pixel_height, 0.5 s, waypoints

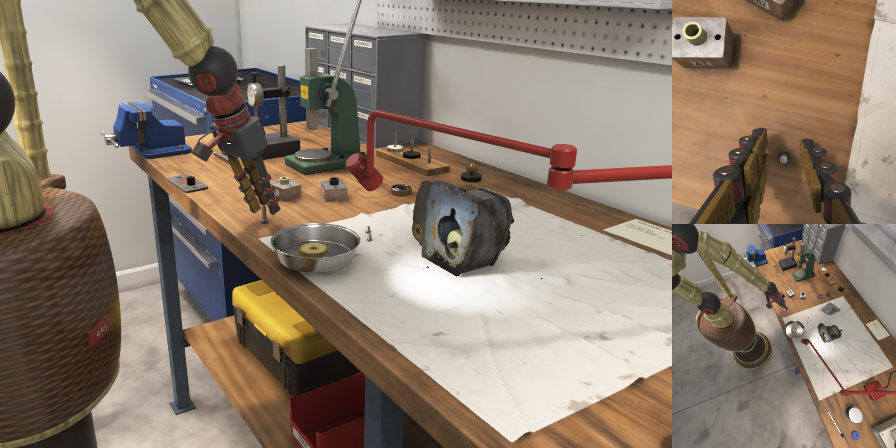R -139 419 1173, 25 93 26, 72 0 -69, 31. Camera 464, 0 37 93, 100 0 0

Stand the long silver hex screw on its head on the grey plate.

R264207031500501500487
